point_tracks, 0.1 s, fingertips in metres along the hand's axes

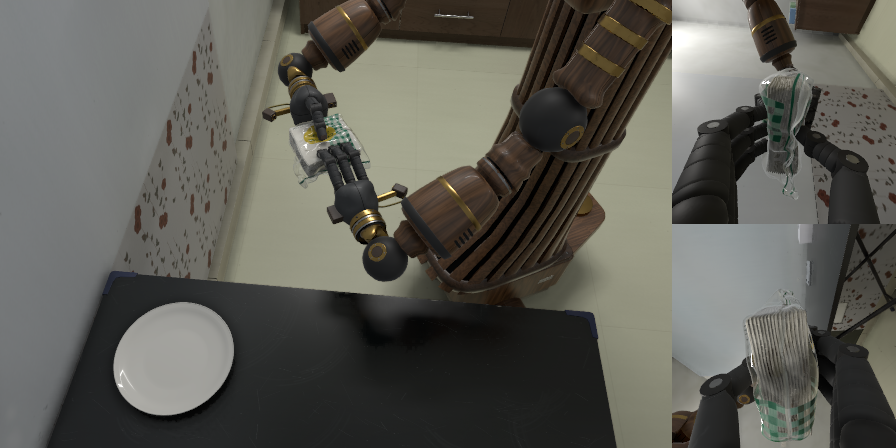R -27 -159 1123, 27 76 -60, 2 62 79, 26, tips 0 -21 143, 23 21 146, 0 23 147, -23 22 146. L -5 -118 1091, -37 -76 53, -1 58 82, 26, tips 0 21 143, 23 -22 146, 0 -23 146, -23 -22 146. Camera 1713, 1 -58 -82
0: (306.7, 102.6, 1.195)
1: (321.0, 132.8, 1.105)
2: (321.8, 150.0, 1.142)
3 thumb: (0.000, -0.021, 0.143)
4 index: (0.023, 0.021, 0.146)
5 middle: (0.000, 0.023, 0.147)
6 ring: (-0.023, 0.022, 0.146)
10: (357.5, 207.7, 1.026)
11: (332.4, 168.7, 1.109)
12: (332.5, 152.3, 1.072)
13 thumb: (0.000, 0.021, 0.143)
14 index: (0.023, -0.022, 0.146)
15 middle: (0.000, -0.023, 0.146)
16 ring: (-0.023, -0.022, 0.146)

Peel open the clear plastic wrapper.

0: (308.1, 104.6, 1.189)
1: (322.8, 137.6, 1.104)
2: (323.4, 149.3, 1.129)
3 thumb: (0.000, -0.006, 0.138)
4 index: (0.023, 0.013, 0.143)
5 middle: (0.000, 0.013, 0.144)
6 ring: (-0.023, 0.013, 0.143)
10: (355.2, 203.4, 1.032)
11: (330.5, 162.3, 1.109)
12: (330.6, 151.0, 1.083)
13 thumb: (0.000, 0.013, 0.141)
14 index: (0.023, -0.018, 0.144)
15 middle: (0.000, -0.017, 0.145)
16 ring: (-0.023, -0.017, 0.145)
